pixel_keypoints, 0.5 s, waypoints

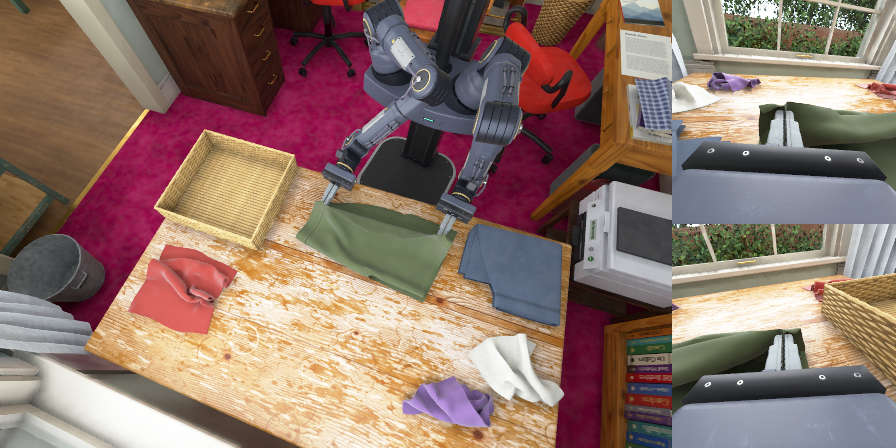R -36 -78 1116, -49 86 -12, -86 -46 24, 3. L 332 29 1026, -51 83 -23, -85 -46 25, 2. Base. Camera 1837, -4 -41 -91

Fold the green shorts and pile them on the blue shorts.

R506420500494469497483459503 L621466500597507503612518497 B500500500
